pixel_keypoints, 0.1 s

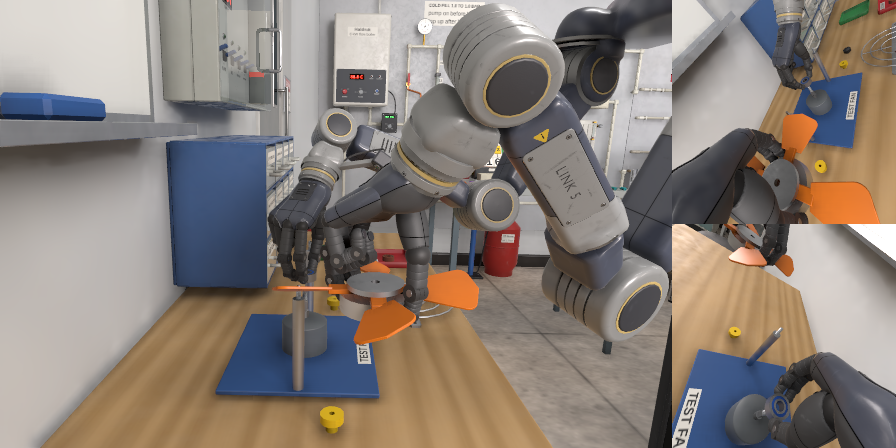R -47 72 720, -2 98 21, -46 18 -87, 24, tips 14 28 124, 24 67 125, 6 66 125, -10 43 56, -22 42 51. L 40 70 457, -2 98 21, 71 16 -69, 63, tips 16 -7 125, 24 -84 125, 6 -85 125, -10 -43 56, -22 -42 51. Base. Camera 359, 2 -98 -21

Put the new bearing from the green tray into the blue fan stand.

R468458503473569493463576512t504526491i498486496m499489496r500500500l501499500 L545422500567618512515590489t501470496i498514498m500515497r500500500l501501501 B500500500
